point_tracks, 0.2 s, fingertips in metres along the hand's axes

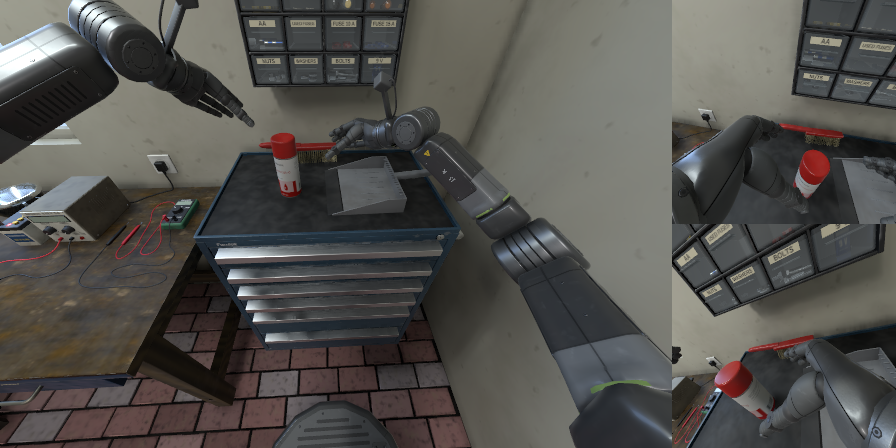R -10 -207 584, -86 32 40, 8 -69 72, 96, tips 15 -12 123, 21 106 124, 4 106 125, -13 107 122, -28 104 102. L -209 -248 499, 56 32 77, 49 62 -61, 96, tips 15 12 123, 21 -106 124, 4 -106 125, -13 -107 122, -28 -104 102. Camera 418, 0 -72 -69
0: (373.9, 120.4, 0.535)
1: (328.9, 154.0, 0.542)
2: (333.1, 134.4, 0.625)
3 thumb: (0.015, -0.012, 0.123)
4 index: (0.021, 0.106, 0.124)
5 middle: (0.004, 0.106, 0.125)
6 ring: (-0.013, 0.107, 0.122)
7 little: (-0.028, 0.104, 0.102)
10: (183.3, 65.3, 0.407)
11: (247.7, 120.6, 0.463)
12: (235.7, 104.1, 0.534)
13 thumb: (0.015, 0.012, 0.123)
14 index: (0.021, -0.106, 0.124)
15 middle: (0.004, -0.106, 0.125)
16 ring: (-0.013, -0.107, 0.122)
17 little: (-0.028, -0.104, 0.102)

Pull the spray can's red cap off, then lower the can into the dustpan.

0: (361.0, 133.9, 0.564)
1: (315.1, 160.1, 0.563)
2: (321.6, 140.5, 0.646)
10: (194.8, 82.1, 0.431)
11: (258.0, 127.8, 0.488)
12: (242.9, 112.5, 0.558)
